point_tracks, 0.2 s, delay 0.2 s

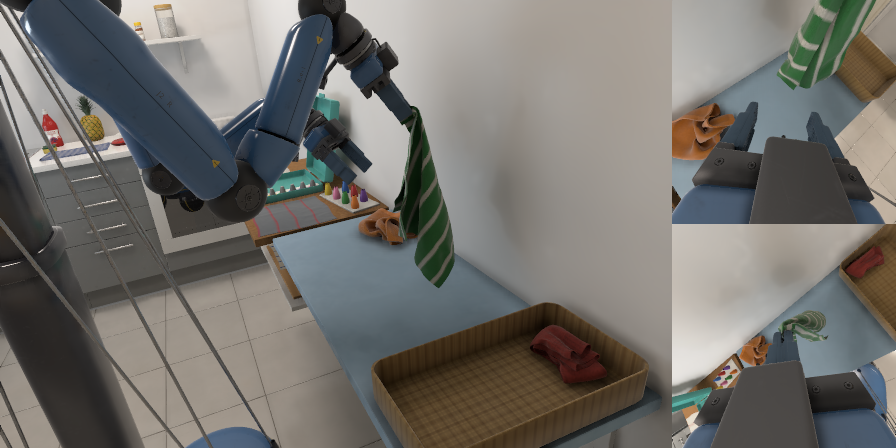R 120 -206 796, 64 60 48, -5 66 -75, 3. L 46 -116 958, 70 71 -4, -46 41 -79, 71. Base. Camera 540, -11 -91 -40
0: (361.0, 57.3, 0.738)
1: (400.9, 106.3, 0.805)
2: (401.7, 112.1, 0.788)
10: (317.7, 130.9, 0.963)
11: (347.0, 176.3, 0.922)
12: (364.7, 163.3, 0.994)
base: (0.000, 0.000, 0.000)

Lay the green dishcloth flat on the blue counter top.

0: (360.9, 57.1, 0.739)
1: (400.8, 105.9, 0.806)
2: (401.6, 112.1, 0.788)
10: (304.7, 145.3, 0.999)
11: (328.0, 191.4, 0.952)
12: (351.1, 177.0, 1.026)
